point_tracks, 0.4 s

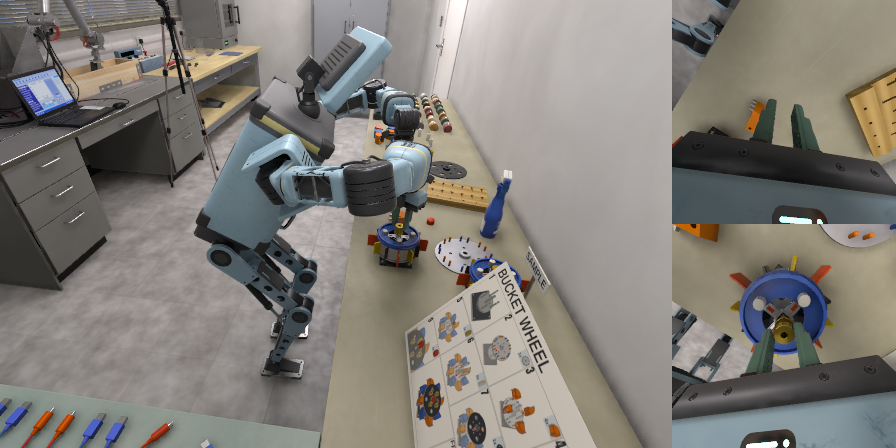R 195 -1 1037, -5 83 56, 73 41 -55, 27. L 229 -179 1266, -3 82 57, 91 -22 36, 21. Base. Camera 708, 3 -82 -57
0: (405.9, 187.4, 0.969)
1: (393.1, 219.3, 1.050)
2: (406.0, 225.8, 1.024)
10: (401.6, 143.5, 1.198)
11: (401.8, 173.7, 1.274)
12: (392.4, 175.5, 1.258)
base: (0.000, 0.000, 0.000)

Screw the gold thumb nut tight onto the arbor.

0: (406.1, 187.2, 0.972)
1: (396.8, 220.8, 1.045)
2: (402.4, 223.6, 1.034)
10: (401.6, 143.6, 1.198)
11: (401.8, 173.8, 1.273)
12: (392.4, 175.6, 1.258)
